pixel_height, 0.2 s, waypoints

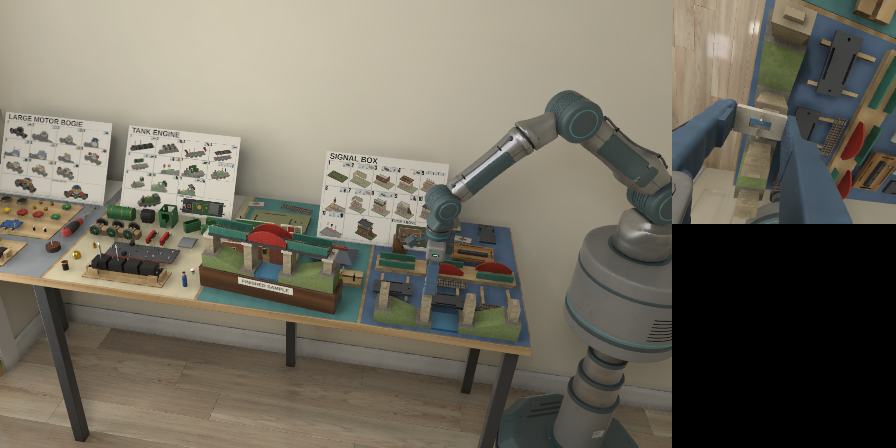R 312 963 1329, 2 100 8, 18 -8 98, 57. Base. Camera 1102, 3 52 86, 100 -5 0

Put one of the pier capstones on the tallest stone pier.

R429275141500500500490 B500500500
